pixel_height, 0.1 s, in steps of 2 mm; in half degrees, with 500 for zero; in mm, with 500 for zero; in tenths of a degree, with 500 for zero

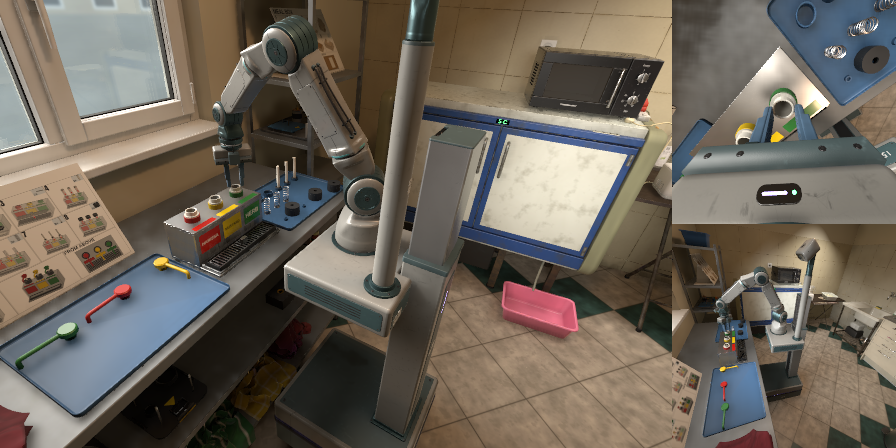R -306 506 1060, 0 100 0, 92 0 38, 30. Base. Camera 1483, 2 52 85, 100 -5 0

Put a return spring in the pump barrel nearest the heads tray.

R236178494500497500512 B500500500
